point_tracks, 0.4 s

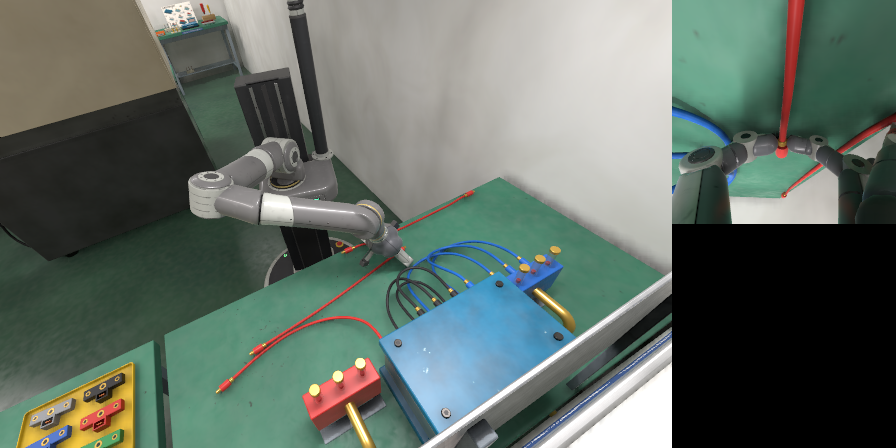R 203 99 1021, 46 40 79, -60 -52 61, 10, tips 0 -20 157, 30 129 152, 0 14 159, -30 121 160. Base. Camera 811, -12 -71 -70
0: (383.7, 240.0, 0.926)
1: (398.8, 255.3, 1.012)
2: (392.3, 250.1, 1.030)
3: (0.000, -0.020, 0.157)
4: (0.030, 0.129, 0.152)
5: (0.000, 0.014, 0.159)
6: (-0.030, 0.121, 0.160)
base: (0.000, 0.000, 0.000)

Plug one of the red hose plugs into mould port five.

0: (382.8, 235.7, 0.912)
1: (397.8, 250.9, 1.000)
2: (393.4, 247.5, 1.012)
3: (0.000, -0.014, 0.155)
4: (0.030, 0.120, 0.161)
5: (0.000, 0.006, 0.156)
6: (-0.030, 0.117, 0.163)
